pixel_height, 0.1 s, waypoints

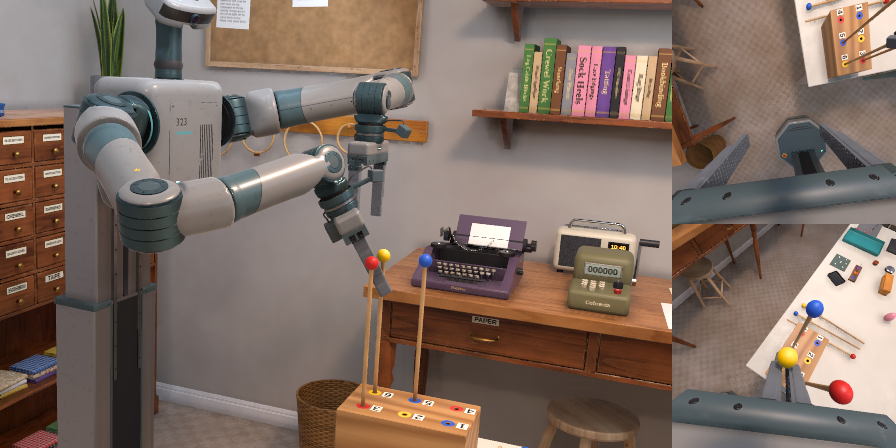R 109 385 1420, 50 87 3, 7 0 -100, 7. L 81 302 1727, 0 100 0, -41 0 -91, 128. Camera 705, 1 19 98, 100 -5 0

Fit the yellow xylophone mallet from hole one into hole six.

R382286321500500500532 L364214404
